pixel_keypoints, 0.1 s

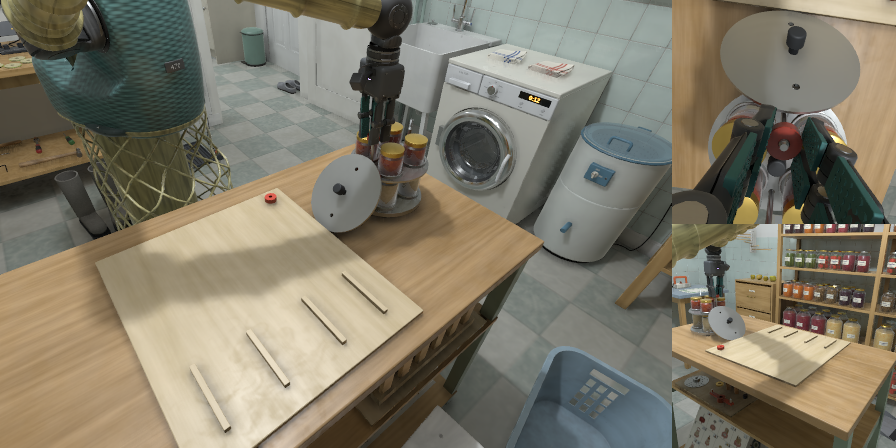R 85 -204 795, -3 76 65, -51 -57 65, 26. Base. Camera 565, 3 -76 -65

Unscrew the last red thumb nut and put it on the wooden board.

R543278500545364509530357491 B500500500
